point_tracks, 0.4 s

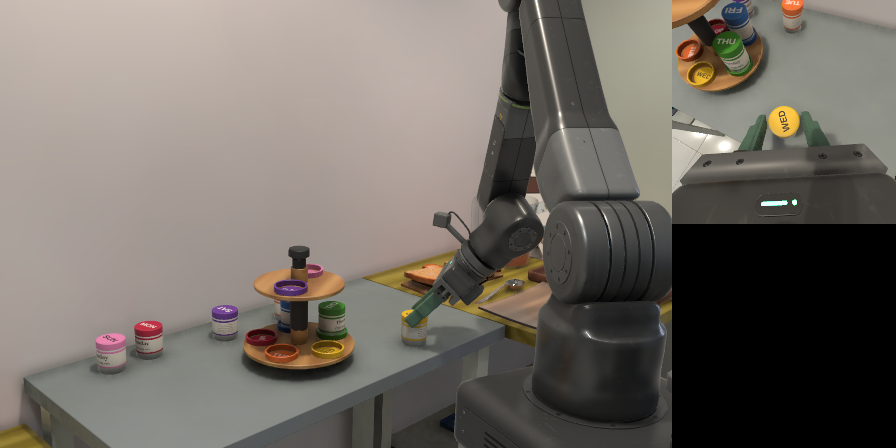R 138 151 1300, -65 66 37, 30 -23 93, 50. Camera 1309, 1 -97 -24
0: (466.8, 266.6, 1.256)
1: (412.0, 319.0, 1.268)
2: (420.1, 305.3, 1.333)

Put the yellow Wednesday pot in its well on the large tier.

0: (463.4, 273.8, 1.261)
1: (409.0, 326.2, 1.273)
2: (417.3, 311.9, 1.338)
